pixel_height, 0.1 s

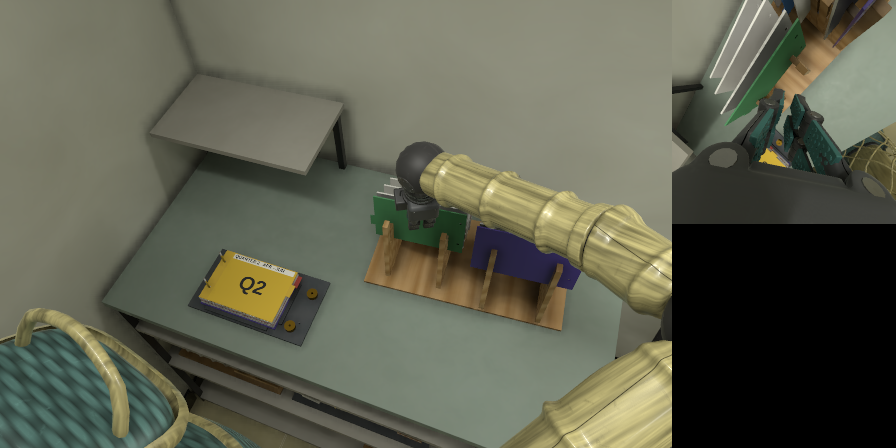R 76 903 661, 3 96 26, 7 26 -96, 12. Base. Camera 1213, -9 80 59, 99 11 0

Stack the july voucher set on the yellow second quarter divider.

R409204314489514486500 B500500500
